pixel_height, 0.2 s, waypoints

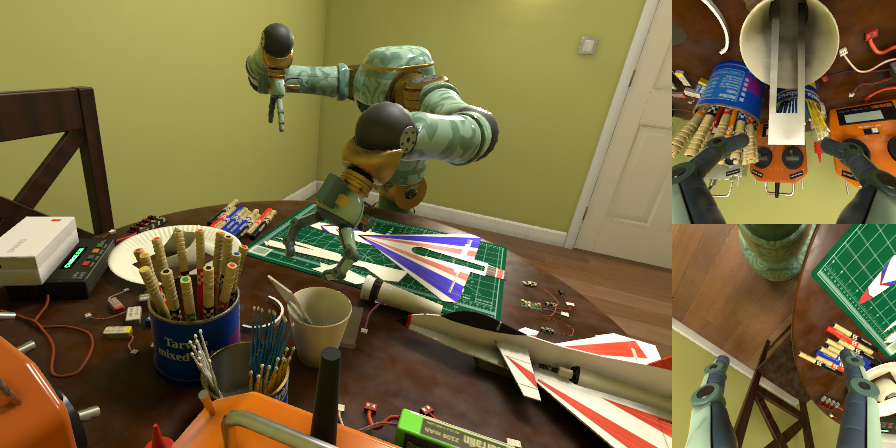R -122 181 952, 0 100 0, 37 0 -93, 83, tips 0 -50 96, 0 49 97. L -16 225 388, -45 79 -42, 68 0 -74, 50, tips 0 31 86, 0 -30 87. Camera 358, 3 40 92, 100 -8 0

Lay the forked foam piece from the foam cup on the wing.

R275122178500500500500 L303271130500500500479t500494500i500510498
